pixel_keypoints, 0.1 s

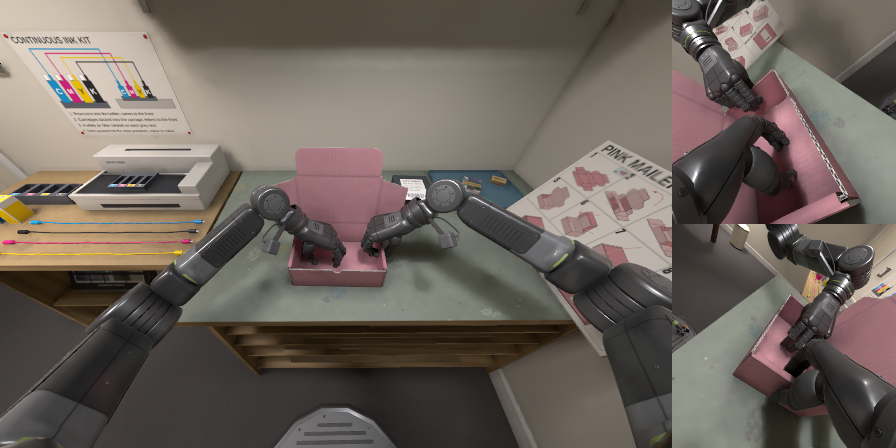R 106 81 582, -8 69 72, -100 -6 -4, 5, tips 14 28 127, 19 48 112, 4 48 116, -10 38 55, -22 38 54. L -32 101 599, 2 71 71, -100 1 2, 38, tips 14 -23 124, 22 -77 126, 5 -75 125, -9 -38 58, -21 -38 54. Base. Head -1 38. Camera 509, 0 -71 -70

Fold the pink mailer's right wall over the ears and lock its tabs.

R551504528544552519538551520t500511498i501494496m501494496r501499508l501500500 L484516519479561515494560516t501499500i501506500r500500500l500500500 B500500500 E500500
